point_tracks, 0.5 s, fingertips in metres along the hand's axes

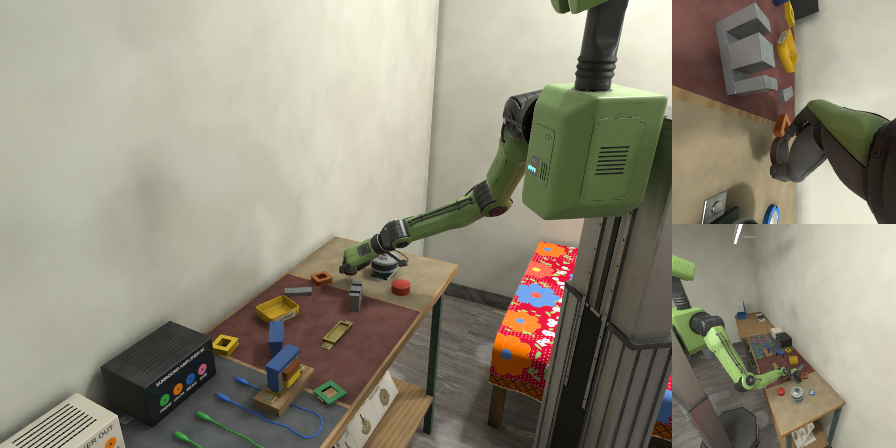R 47 148 1600, -25 47 85, -93 13 -35, 26, tips 15 18 124, 15 74 125, 6 45 63, -10 43 56. Camera 816, -1 -92 -40
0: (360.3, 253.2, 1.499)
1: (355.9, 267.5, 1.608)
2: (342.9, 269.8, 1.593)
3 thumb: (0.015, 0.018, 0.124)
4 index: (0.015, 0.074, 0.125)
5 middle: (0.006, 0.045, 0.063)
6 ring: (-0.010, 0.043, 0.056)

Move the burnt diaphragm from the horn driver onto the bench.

0: (358.3, 262.0, 1.511)
1: (354.0, 276.7, 1.618)
2: (345.2, 278.3, 1.609)
3 thumb: (0.016, 0.033, 0.121)
4 index: (0.016, 0.060, 0.122)
6 ring: (-0.010, 0.042, 0.056)
